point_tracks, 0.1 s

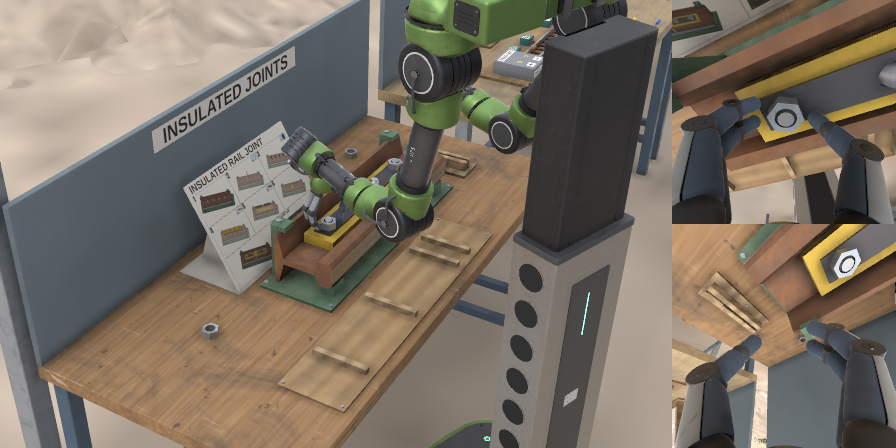R 248 -318 2665, -19 67 72, -87 22 -44, 49, tips 0 -34 146, 12 33 147, -12 32 146. L -21 -12 2396, 0 84 54, 84 -29 46, 52, tips 0 36 146, 12 -34 147, -12 -34 146. Base. Camera 1415, 0 -84 -54
0: (434.9, 75.9, 2.579)
1: (433.7, 107.3, 2.680)
2: (413.1, 111.4, 2.650)
3: (0.000, -0.034, 0.146)
4: (0.012, 0.033, 0.147)
5: (-0.012, 0.032, 0.146)
10: (326.2, 176.7, 2.331)
11: (338.5, 214.0, 2.412)
12: (314.2, 222.3, 2.379)
13: (0.000, 0.036, 0.146)
14: (0.012, -0.034, 0.147)
15: (-0.012, -0.034, 0.146)
base: (0.000, 0.000, 0.000)

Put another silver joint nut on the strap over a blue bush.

0: (435.0, 75.9, 2.579)
1: (433.8, 107.3, 2.680)
2: (413.1, 111.4, 2.650)
4: (0.012, 0.032, 0.147)
5: (-0.012, 0.033, 0.146)
10: (323.6, 162.6, 2.310)
11: (335.4, 199.8, 2.395)
12: (311.0, 208.7, 2.359)
13: (0.000, 0.037, 0.145)
14: (0.012, -0.035, 0.146)
